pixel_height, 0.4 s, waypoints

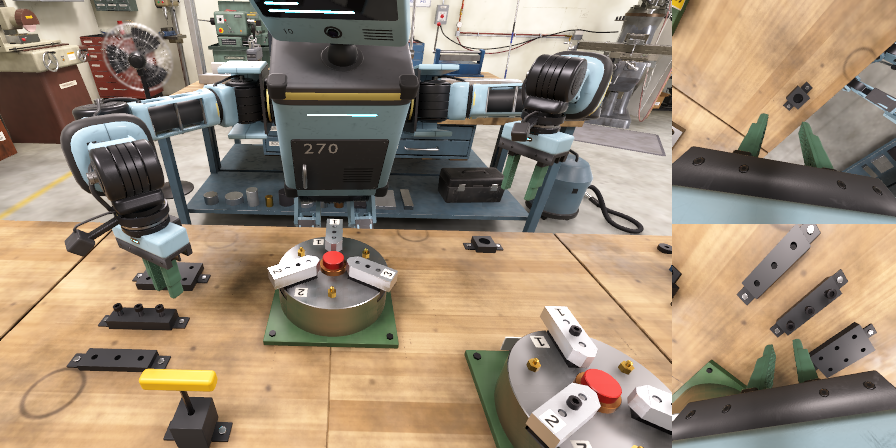R -273 398 425, 0 100 0, -88 0 47, 26. L 375 309 625, 0 100 0, -48 0 88, 44. Base. Camera 480, 1 54 84, 100 -2 0

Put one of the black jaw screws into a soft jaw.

R154295065500505501500 L517187171 B500500500
